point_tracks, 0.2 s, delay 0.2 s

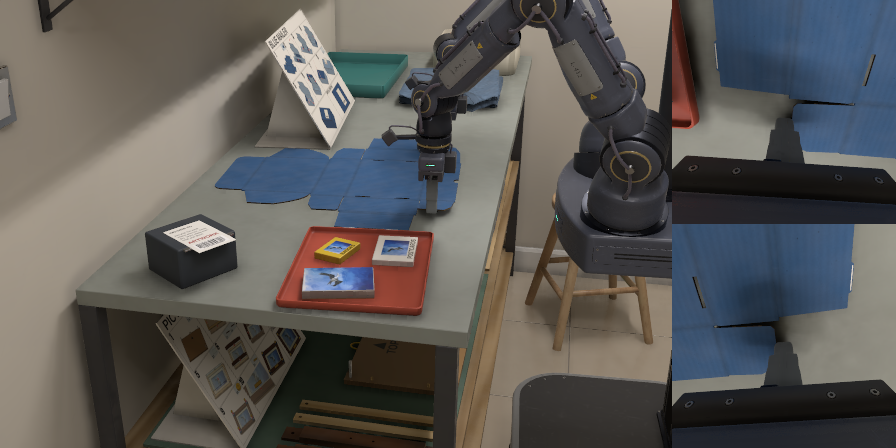R 265 -196 2131, 2 91 41, 18 -41 89, 0. L 191 -35 1773, 2 92 39, 18 -39 90, 0. Base. Camera 1540, -2 -91 -40
0: (446.9, 93.0, 2.082)
1: (445.2, 142.9, 2.122)
2: (445.8, 140.2, 2.140)
10: (432.2, 148.3, 1.726)
11: (431.1, 203.6, 1.783)
12: (430.3, 207.4, 1.764)
base: (0.000, 0.000, 0.000)

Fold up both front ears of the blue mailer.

0: (447.1, 81.5, 2.053)
1: (445.2, 132.5, 2.092)
2: (445.8, 129.9, 2.110)
10: (433.5, 129.7, 1.729)
11: (432.3, 185.1, 1.787)
12: (431.5, 188.8, 1.769)
